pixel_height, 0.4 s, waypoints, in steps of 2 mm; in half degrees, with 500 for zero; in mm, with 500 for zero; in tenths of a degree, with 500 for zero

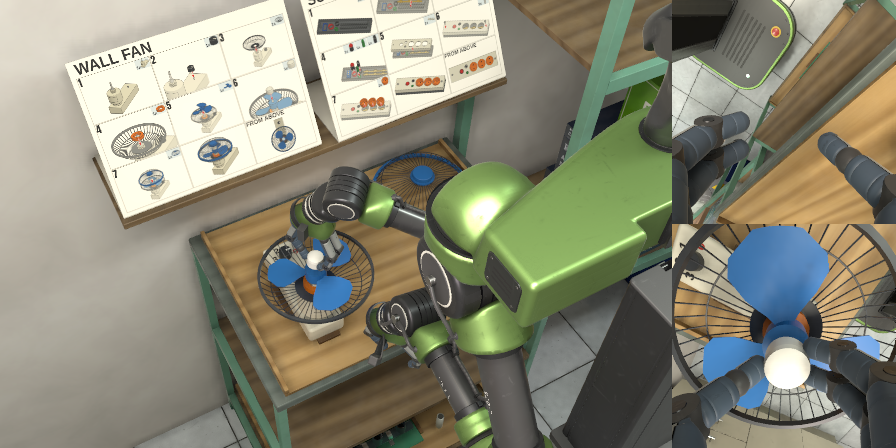R -60 1267 974, -1 100 0, 89 0 -46, 24, tips 0 -20 145, 12 22 146, -12 20 146. L 104 1356 811, 19 98 11, -85 11 51, 51, tips 0 35 146, 12 -34 147, -12 -34 146. Base. Camera 2354, -1 77 64, 100 1 0

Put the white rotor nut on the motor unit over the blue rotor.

R313259538500500500485t500510497i500492498m500492497 L397350499500500500501t500500500i500500500m500500500 B500500500
